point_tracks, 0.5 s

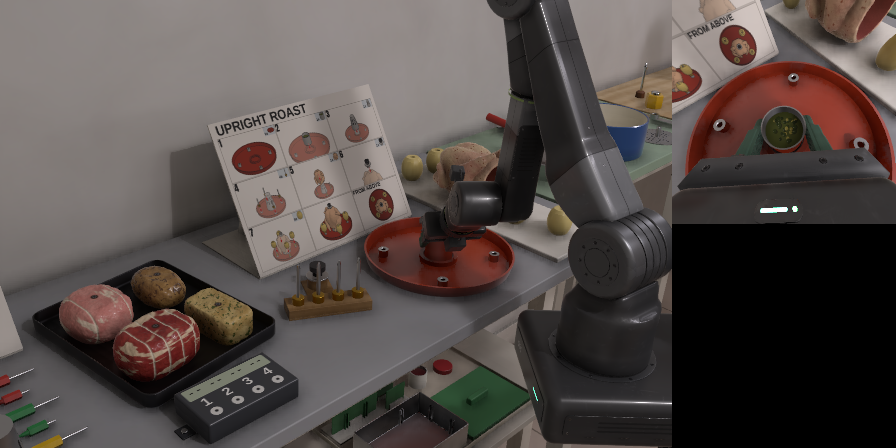R 202 32 1559, -14 30 95, 99 -6 16, 53. Camera 763, 2 -89 -45
0: (455.3, 220.9, 1.445)
1: (420.1, 240.2, 1.553)
2: (456.0, 238.0, 1.564)

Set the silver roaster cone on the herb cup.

0: (455.6, 220.5, 1.445)
1: (412.1, 240.4, 1.549)
2: (464.2, 237.2, 1.567)
